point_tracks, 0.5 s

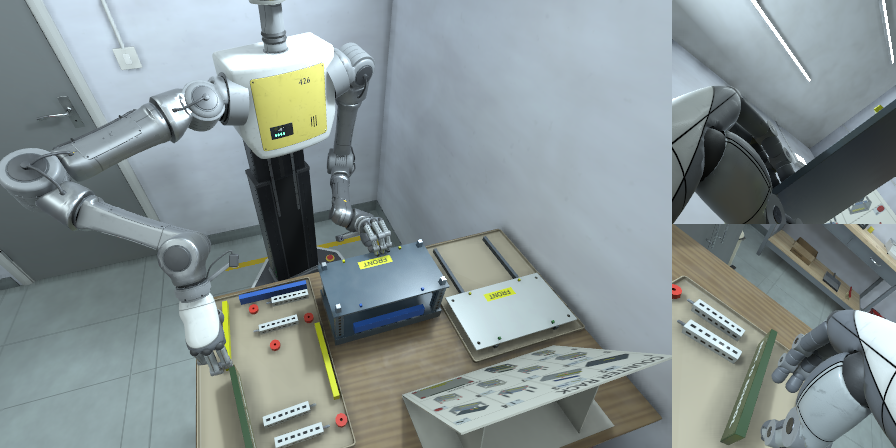R -241 271 741, 3 70 71, 28 68 -68, 37, tips 14 24 135, 25 77 136, 7 77 136, -11 43 72. L 117 79 924, 29 73 -62, 5 63 77, 25, tips 11 -1 134, 22 -43 119, 6 -43 117, -11 -41 115. Base. Camera 871, -2 -71 -71
0: (205.7, 322.2, 0.656)
1: (221.2, 338.5, 0.760)
2: (222.8, 363.1, 0.721)
3: (0.014, 0.024, 0.135)
4: (0.025, 0.077, 0.136)
5: (0.007, 0.077, 0.136)
6: (-0.011, 0.043, 0.072)
10: (363.8, 220.2, 0.998)
11: (378.9, 257.7, 0.941)
12: (379.6, 248.0, 0.906)
13: (0.011, -0.001, 0.134)
14: (0.022, -0.043, 0.119)
15: (0.006, -0.043, 0.117)
16: (-0.011, -0.041, 0.115)
base: (0.000, 0.000, 0.000)

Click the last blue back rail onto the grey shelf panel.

0: (217.7, 314.8, 0.669)
1: (225.5, 330.0, 0.775)
2: (235.0, 351.5, 0.743)
4: (0.025, 0.078, 0.136)
5: (0.007, 0.077, 0.135)
10: (360.3, 210.0, 1.023)
11: (374.6, 245.8, 0.965)
12: (375.1, 236.5, 0.932)
13: (0.011, -0.004, 0.134)
14: (0.022, -0.042, 0.119)
15: (0.006, -0.042, 0.117)
